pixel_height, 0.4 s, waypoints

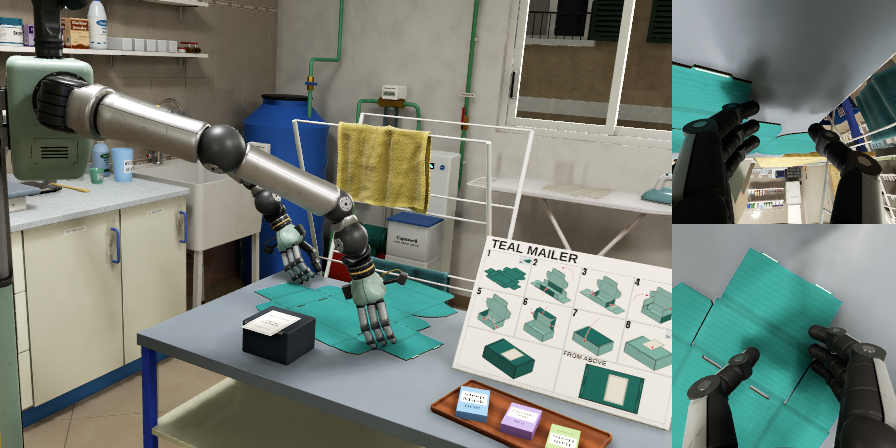R 141 611 1418, 38 93 -3, -17 4 -98, 56, tips 0 -38 145, 23 36 146, 0 36 146, -23 39 147. L -41 606 1817, 57 80 -21, 43 -7 90, 56, tips 0 37 145, 23 -36 147, 0 -36 147, -23 -36 147. Base. Camera 639, 1 25 97, 100 -5 0

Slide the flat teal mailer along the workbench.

R360324026501499500501t500500500i500500500m500500500r500494500 L293266031500508505501t500501500i500497501m500500500r500500500 B500500500
